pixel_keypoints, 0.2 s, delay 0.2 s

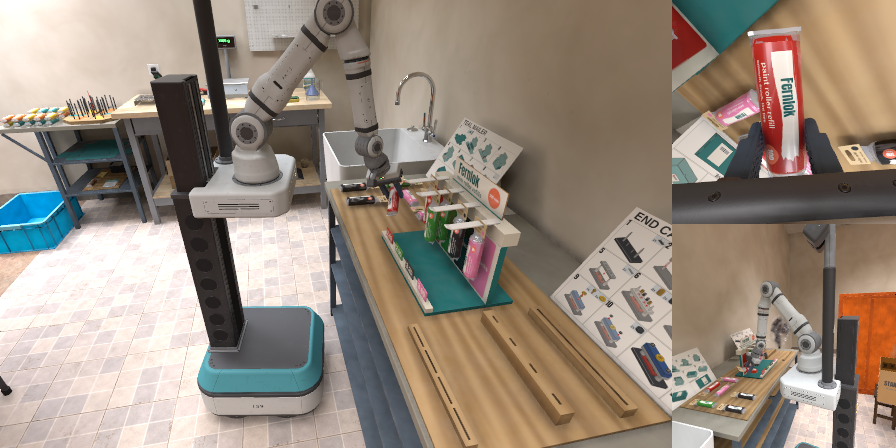R 204 -100 1272, 46 64 62, -86 13 50, 36. Base. Camera 1491, -1 -86 -51

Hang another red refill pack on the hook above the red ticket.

R539425473564452475553454478 B500500500
